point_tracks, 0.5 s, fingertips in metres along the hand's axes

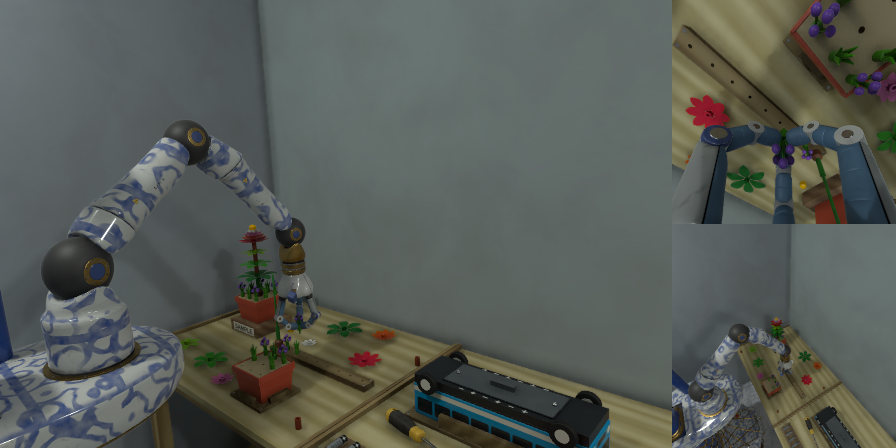R -94 266 1238, 7 98 19, -86 -3 50, 7, tips 0 -12 132, 10 6 132, -9 5 132. Base. Camera 599, -6 -98 -18
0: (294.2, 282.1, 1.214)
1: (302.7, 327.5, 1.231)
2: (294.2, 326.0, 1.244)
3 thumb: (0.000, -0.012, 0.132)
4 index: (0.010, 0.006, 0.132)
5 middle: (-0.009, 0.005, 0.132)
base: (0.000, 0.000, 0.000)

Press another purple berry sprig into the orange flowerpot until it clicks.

0: (261.3, 283.4, 1.126)
1: (269.5, 332.2, 1.143)
2: (262.9, 331.0, 1.153)
3 thumb: (0.000, -0.009, 0.130)
4 index: (0.005, 0.003, 0.128)
5 middle: (-0.003, 0.002, 0.128)
